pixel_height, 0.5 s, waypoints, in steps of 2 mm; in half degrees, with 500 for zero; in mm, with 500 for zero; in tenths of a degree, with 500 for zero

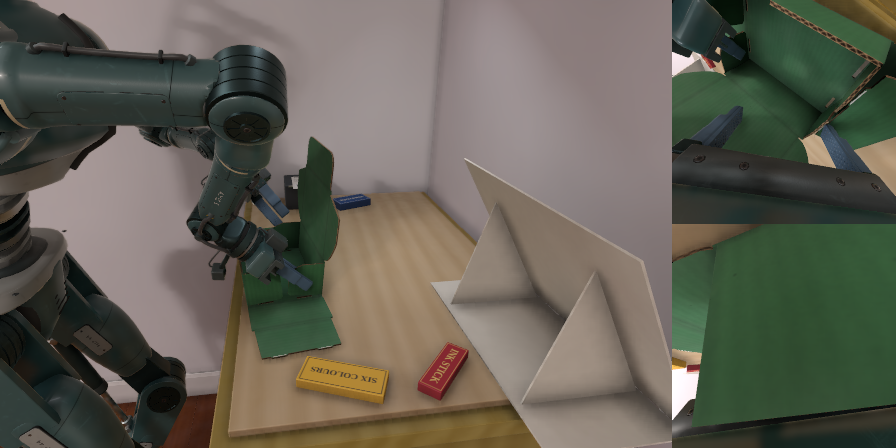R -60 409 696, 72 68 16, -22 0 98, 2. L -123 343 861, 66 70 -27, -24 53 81, 110. Base. Camera 1237, 0 39 92, 100 0 0

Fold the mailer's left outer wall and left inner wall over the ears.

R303285409502500498498 L261212438488514518494 B500500500
